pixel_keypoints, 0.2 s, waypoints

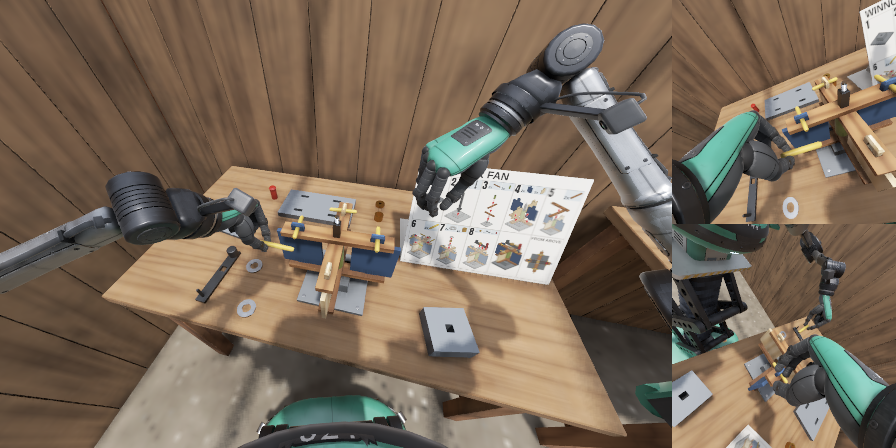R 176 -32 384, 0 69 73, -96 20 -20, 11, tips 15 34 124, 24 60 125, 7 60 125, -10 40 66, -21 39 60. L -144 35 453, 24 67 70, -7 73 -68, 0, tips 15 -35 124, 16 -55 126, 6 -45 63, -10 -43 56, -22 -42 50. Base. Head -3 41. Camera 592, 1 -69 -73

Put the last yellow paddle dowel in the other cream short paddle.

R631370500610467501592473498t500499500m500501500r500500500l500500500 L419476494445548491449537491t502491498i501510497m500500500r500500500l501501501 B500500500
